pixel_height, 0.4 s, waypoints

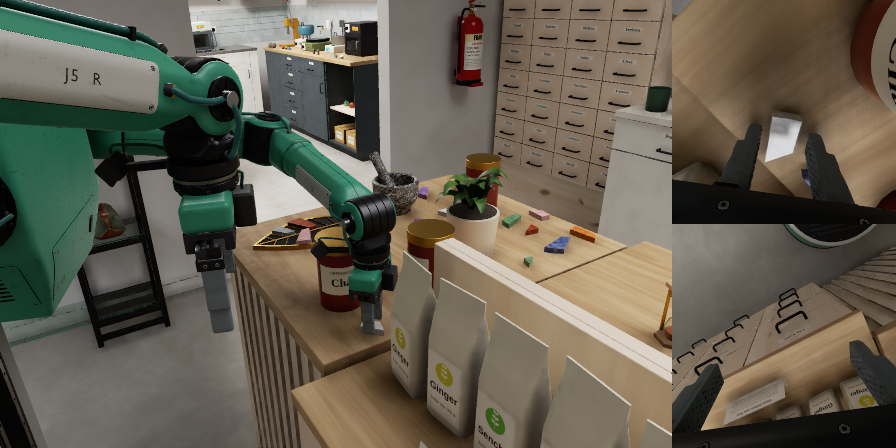R -139 293 492, 0 100 0, -16 0 99, 110. L 37 559 803, 1 100 0, 35 -1 94, 39. Base. Camera 581, -2 41 91, 100 5 0

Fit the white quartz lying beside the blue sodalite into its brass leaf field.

R223288289500500500500 L371320022500500500461 B500500500
